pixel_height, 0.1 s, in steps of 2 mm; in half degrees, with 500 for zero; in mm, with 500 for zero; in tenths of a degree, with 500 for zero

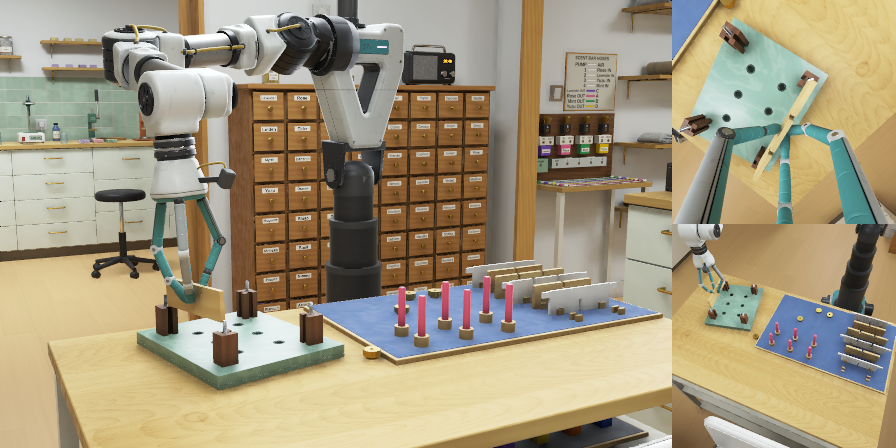R -215 282 1096, 8 100 -2, -78 5 -62, 3, tips 0 -11 200, 5 5 199, -4 4 199. Base. Camera 1145, 0 16 99, 100 0 0

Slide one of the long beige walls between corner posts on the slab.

R190297429500501501497t500512496i490493496m511492495 B500500500
